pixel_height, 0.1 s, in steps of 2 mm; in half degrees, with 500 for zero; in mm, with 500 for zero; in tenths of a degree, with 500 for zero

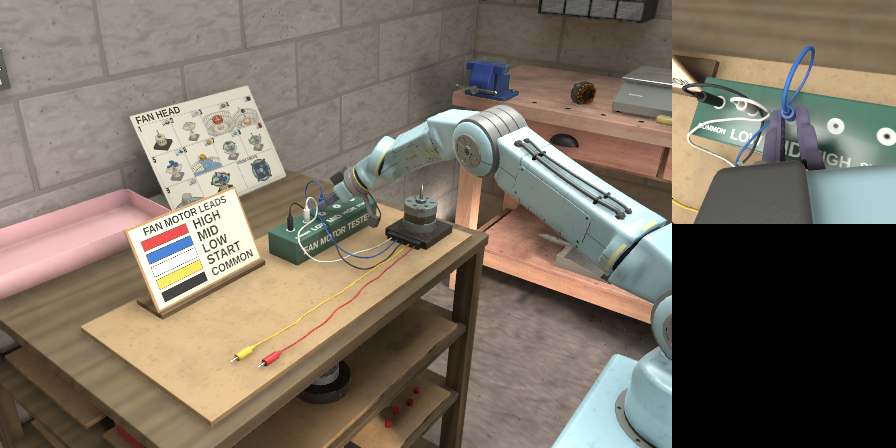R -28 586 1272, -72 64 27, 33 -1 94, 12. Base. Camera 1484, 0 45 89, 100 0 0

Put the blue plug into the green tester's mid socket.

R323204447500500500488 B500500500
